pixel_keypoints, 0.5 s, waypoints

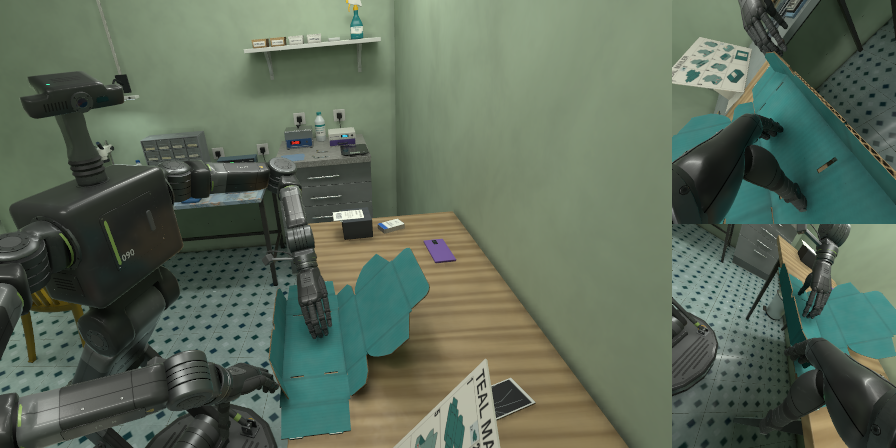R -185 369 777, 8 89 44, 42 -43 80, 96, tips 16 -12 123, 21 106 124, 4 106 126, -13 107 122, -28 104 102. L -55 258 1045, 27 87 41, -5 -41 91, 96, tips 14 12 122, 20 -105 124, 3 -106 125, -12 -107 122, -28 -104 103. Base. Camera 1548, -8 -90 -44

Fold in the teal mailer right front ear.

R432676527431779521449709529t500500500i500499500m500501499r500500499l499501499 L466592506479624507479666508t501499500i501500501m501500501r500499500l500500500 B500500500
